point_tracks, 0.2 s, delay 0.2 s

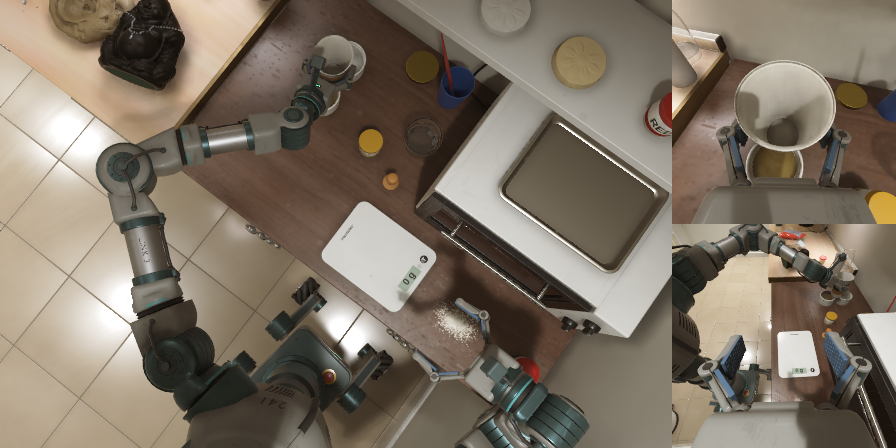R 161 166 868, -69 -54 49, 63 -77 4, 96. L -5 -349 1178, 36 -75 56, 91 41 -5, 74. Camera 2128, 0 -11 -99
0: (497.6, 376.9, 0.810)
1: (412.6, 354.6, 0.866)
2: (457.8, 298.2, 0.870)
10: (311.5, 96.6, 1.112)
11: (352.6, 71.2, 1.176)
12: (313.1, 54.2, 1.181)

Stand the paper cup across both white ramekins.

0: (497.7, 377.0, 0.809)
1: (412.6, 354.7, 0.865)
2: (457.8, 298.2, 0.870)
10: (311.6, 97.4, 1.118)
11: (352.4, 71.9, 1.182)
12: (313.4, 55.1, 1.187)
